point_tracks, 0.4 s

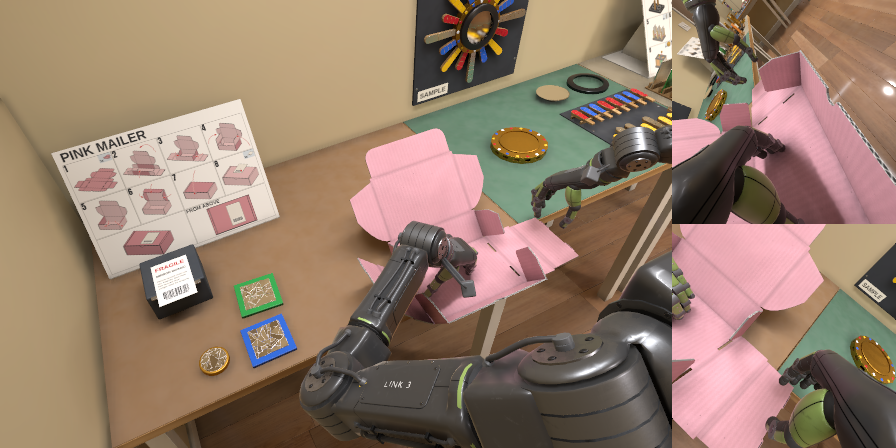R 479 -14 997, 5 83 56, -58 -43 69, 48, tips 16 25 125, 21 83 127, 4 93 125, -13 95 121, -28 95 107. L 239 118 956, -3 61 79, -84 42 -35, 96, tips 15 12 123, 21 -99 126, 4 -106 125, -12 -107 122, -28 -105 102. Base. Camera 786, -8 -71 -70
0: (566.2, 167.8, 0.930)
1: (567.9, 223.4, 0.974)
2: (539.5, 210.2, 1.021)
3: (0.016, 0.025, 0.125)
4: (0.021, 0.083, 0.127)
5: (0.004, 0.093, 0.125)
6: (-0.013, 0.095, 0.121)
7: (-0.028, 0.095, 0.107)
10: (462.8, 246.2, 0.861)
11: (427.5, 291.9, 0.936)
12: (468.8, 266.4, 0.976)
13: (0.015, 0.012, 0.123)
14: (0.021, -0.099, 0.126)
15: (0.004, -0.106, 0.125)
16: (-0.012, -0.107, 0.122)
17: (-0.028, -0.105, 0.102)
base: (0.000, 0.000, 0.000)

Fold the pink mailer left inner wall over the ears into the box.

0: (565.8, 156.8, 0.953)
1: (559.4, 216.5, 0.985)
2: (521.7, 195.7, 1.040)
3: (0.015, 0.002, 0.125)
4: (0.021, 0.092, 0.126)
5: (0.004, 0.091, 0.125)
6: (-0.013, 0.092, 0.122)
7: (-0.028, 0.093, 0.108)
10: (462.4, 248.9, 0.870)
11: (425.9, 294.6, 0.940)
12: (466.0, 270.3, 0.985)
13: (0.016, 0.012, 0.123)
14: (0.019, -0.095, 0.126)
